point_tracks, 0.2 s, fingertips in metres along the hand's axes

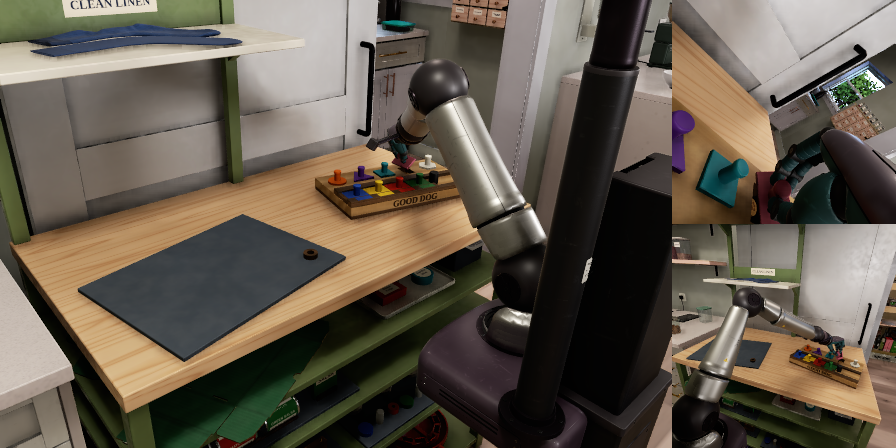R 178 -185 1566, 21 59 78, -29 -72 62, 9, tips 15 35 124, 24 58 125, 6 59 125, -10 43 56, -22 41 51. Base. Camera 625, 2 -89 -45
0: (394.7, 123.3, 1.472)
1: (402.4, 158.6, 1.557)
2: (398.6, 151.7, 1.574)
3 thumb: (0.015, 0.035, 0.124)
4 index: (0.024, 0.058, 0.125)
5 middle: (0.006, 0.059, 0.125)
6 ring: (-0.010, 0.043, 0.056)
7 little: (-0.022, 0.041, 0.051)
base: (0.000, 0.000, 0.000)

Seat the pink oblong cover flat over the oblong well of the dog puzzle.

0: (401.7, 114.1, 1.480)
1: (402.6, 152.9, 1.559)
2: (400.9, 148.4, 1.573)
3 thumb: (0.016, 0.046, 0.120)
4 index: (0.023, 0.053, 0.123)
5 middle: (0.006, 0.054, 0.123)
6 ring: (-0.010, 0.044, 0.056)
7 little: (-0.021, 0.041, 0.051)
